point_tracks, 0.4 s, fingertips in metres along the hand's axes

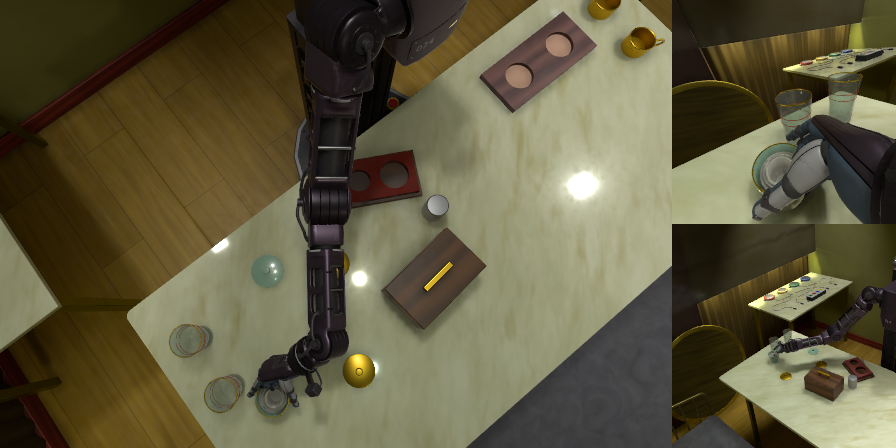R -131 361 926, -11 85 51, -98 -17 8, 59, tips 13 -10 104, 13 87 104, 5 37 62, -8 33 55, -18 33 50. Base. Camera 1043, -1 -19 -98
0: (273.8, 356.5, 0.865)
1: (290.2, 400.9, 0.923)
2: (253.3, 393.1, 0.930)
3 thumb: (0.013, -0.010, 0.104)
4 index: (0.013, 0.087, 0.104)
5 middle: (0.005, 0.037, 0.062)
6 ring: (-0.008, 0.033, 0.055)
7 little: (-0.018, 0.033, 0.050)
base: (0.000, 0.000, 0.000)

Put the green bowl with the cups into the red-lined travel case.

0: (273.8, 355.7, 0.872)
1: (287.4, 399.2, 0.931)
2: (256.2, 392.6, 0.936)
3 thumb: (0.013, -0.001, 0.104)
4 index: (0.013, 0.085, 0.105)
6 ring: (-0.008, 0.033, 0.056)
7 little: (-0.018, 0.033, 0.051)
